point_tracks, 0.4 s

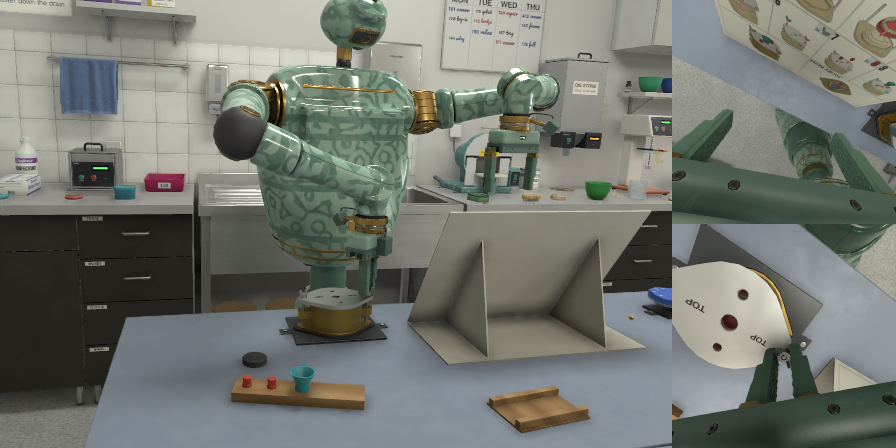R 64 132 1124, -5 98 20, 51 -15 85, 15. L 385 -86 1208, -4 98 20, -87 6 -48, 110. Base. Camera 443, 4 -98 -20
0: (369.1, 230.1, 1.099)
1: (361.8, 288.8, 1.109)
2: (369.6, 284.6, 1.139)
10: (513.8, 129.8, 1.183)
11: (486.4, 185.3, 1.176)
12: (528.4, 183.6, 1.239)
base: (0.000, 0.000, 0.000)

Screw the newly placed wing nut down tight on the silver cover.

0: (369.1, 230.2, 1.101)
1: (357.8, 286.8, 1.122)
2: (374.1, 286.5, 1.128)
10: (513.7, 129.8, 1.184)
11: (486.3, 185.3, 1.177)
12: (528.3, 183.5, 1.239)
